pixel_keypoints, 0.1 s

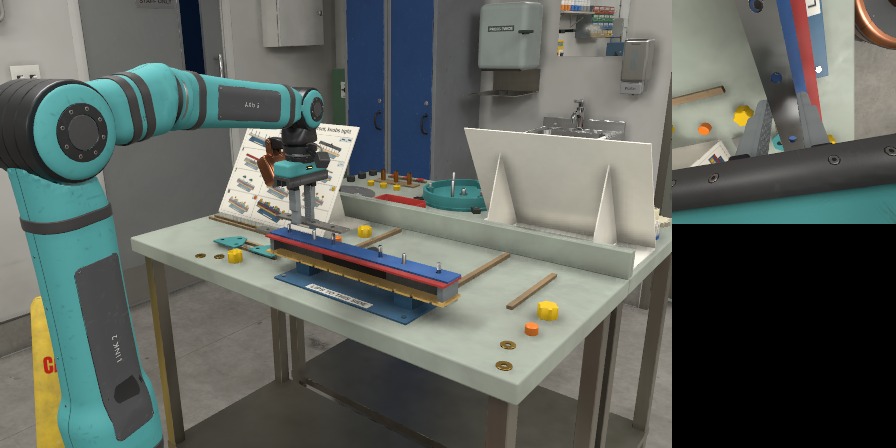R -69 -17 1245, 3 95 30, -68 23 -69, 27. Base. Camera 477, -3 -95 -30

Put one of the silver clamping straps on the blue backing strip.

R464404500470486492463489507 B500500500
